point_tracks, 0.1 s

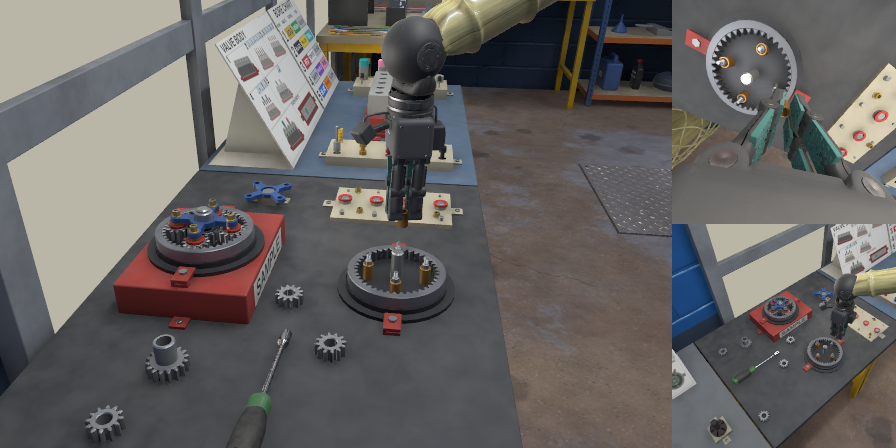R 103 -28 900, 0 88 48, -8 -48 88, 11. Base. Camera 509, 0 -88 -47
0: (407.9, 129.2, 0.842)
1: (404.7, 209.5, 0.886)
2: (401.1, 200.2, 0.913)
base: (0.000, 0.000, 0.000)

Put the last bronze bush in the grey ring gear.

0: (405.0, 136.6, 0.831)
1: (400.9, 216.2, 0.878)
2: (398.6, 210.0, 0.896)
